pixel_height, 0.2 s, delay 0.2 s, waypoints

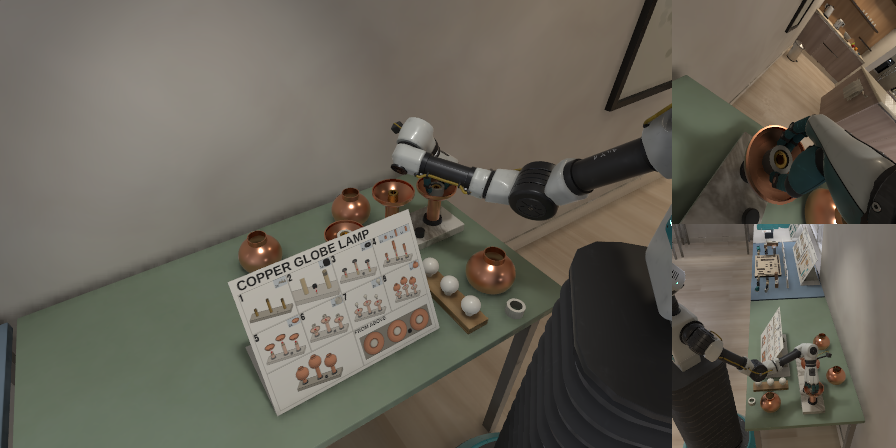R 254 702 1003, 0 100 0, 88 0 48, 35, tips 14 19 124, 24 70 125, 6 69 125, -10 43 56, -22 42 51. Base. Camera 857, -3 64 77, 100 5 0

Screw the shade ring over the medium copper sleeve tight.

R436184156500465500513t501493500i500508500m500510499r500499502l500499502 B500500500
